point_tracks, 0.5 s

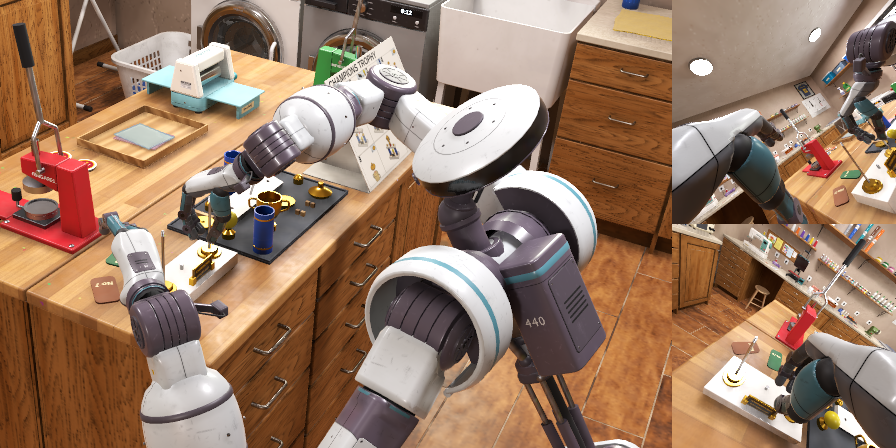R -263 16 1811, -15 84 53, -89 -35 30, 14, tips 21 41 153, 34 75 154, 8 75 155. L -353 73 1518, -43 21 88, 27 96 -10, 119, tips 21 14 152, 30 -130 154, 6 -130 154. Base. Camera 1081, 8 -86 -51
0: (207.7, 179.1, 1.747)
1: (210.6, 233.9, 1.805)
2: (196.2, 227.9, 1.816)
3: (0.021, 0.041, 0.153)
4: (0.034, 0.075, 0.154)
5: (0.008, 0.075, 0.155)
10: (141.7, 254.1, 1.412)
11: (134.3, 306.9, 1.511)
12: (114.1, 227.0, 1.524)
13: (0.021, 0.014, 0.152)
14: (0.030, -0.130, 0.154)
15: (0.006, -0.130, 0.154)
base: (0.000, 0.000, 0.000)

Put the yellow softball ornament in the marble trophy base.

0: (216.4, 130.2, 1.765)
1: (226.8, 189.2, 1.815)
2: (199.7, 177.8, 1.840)
3: (0.021, 0.023, 0.153)
4: (0.033, 0.093, 0.154)
5: (0.009, 0.093, 0.155)
10: (141.6, 253.9, 1.413)
11: (134.2, 306.8, 1.511)
12: (114.1, 226.8, 1.525)
